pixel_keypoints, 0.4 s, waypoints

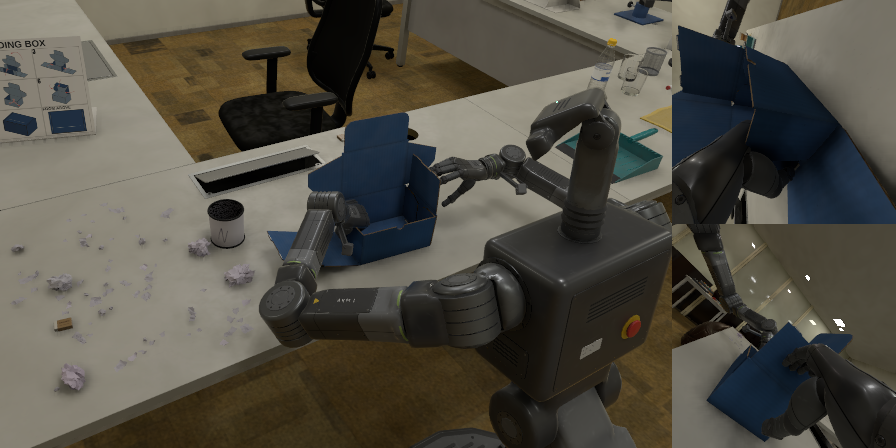R 265 -76 1511, -76 61 21, -53 -39 -75, 84, tips 15 -3 124, 21 96 125, 4 97 125, -12 98 122, -28 96 106. L 27 26 1504, -26 40 88, -89 25 -38, 0, tips 16 -36 123, 20 -48 124, 4 -48 124, -12 -48 121, -26 -49 108. Base. Camera 963, 6 -79 -61

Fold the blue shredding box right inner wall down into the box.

R616415485587474487570447481t500500500i500501500m500500500r500500500l500501500 L523486501506516501513513501t502475489i498521488m500506496r500504499l500500500 B500500500
